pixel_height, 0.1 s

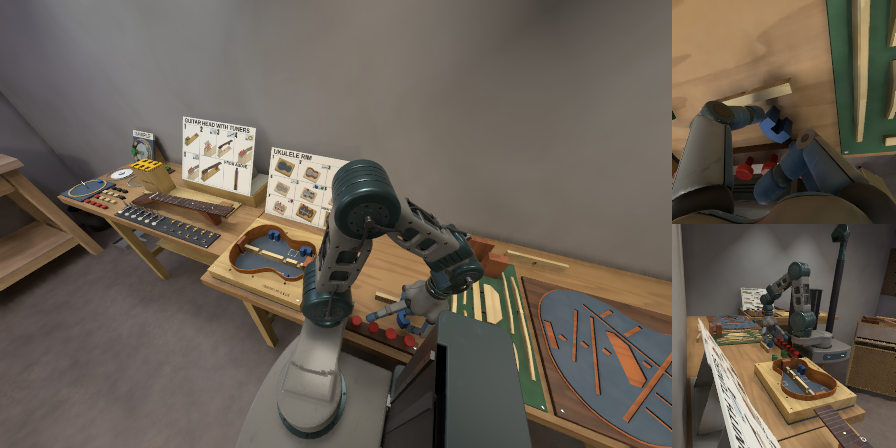R 212 647 285, -21 98 -2, 13 0 -99, 51, tips 0 -47 157, -24 0 99, 0 23 158, -126 0 136. Base. Head -69 43. Camera 694, 0 68 73, 100 0 0

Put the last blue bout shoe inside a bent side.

R407320039500499499501t500500500i500500501m500500500 B500500500 E500500
